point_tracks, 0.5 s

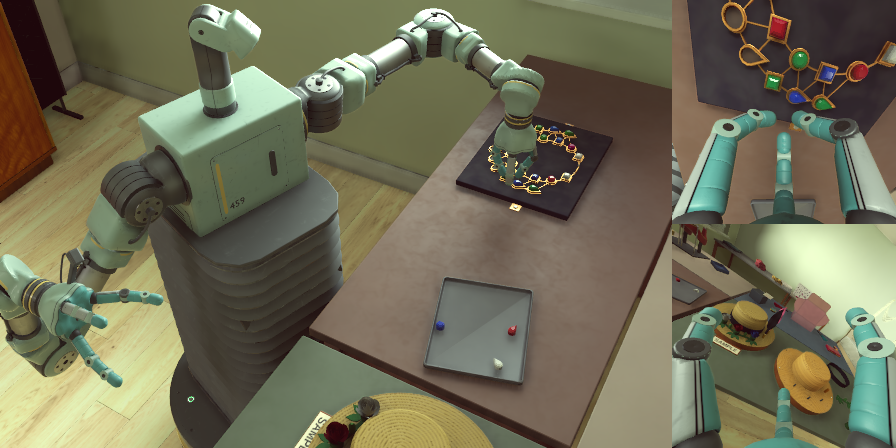R -334 173 1207, 90 31 -31, -44 59 -68, 142, tips 0 -82 147, 71 41 147, -71 41 147. L 408 -116 1789, 5 73 68, 97 -20 13, 22, tips 0 19 147, 16 -10 147, -16 -9 147. Base. Camera 1222, -6 -73 -68
0: (62.6, 306.2, 1.243)
1: (153.6, 298.8, 1.261)
2: (89.0, 369.8, 1.152)
3: (0.000, -0.082, 0.147)
4: (0.071, 0.041, 0.147)
5: (-0.071, 0.041, 0.147)
10: (515.3, 131.9, 1.707)
11: (518.3, 171.8, 1.791)
12: (501.4, 175.1, 1.786)
13: (0.000, 0.019, 0.147)
14: (0.016, -0.010, 0.147)
15: (-0.016, -0.009, 0.147)
base: (0.000, 0.000, 0.000)

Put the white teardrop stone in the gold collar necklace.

0: (62.6, 306.2, 1.244)
1: (153.6, 298.8, 1.262)
2: (89.0, 369.8, 1.152)
10: (513.8, 168.6, 1.614)
11: (516.2, 207.8, 1.702)
12: (500.0, 213.9, 1.690)
13: (0.000, 0.019, 0.146)
14: (0.016, -0.010, 0.146)
15: (-0.016, -0.009, 0.146)
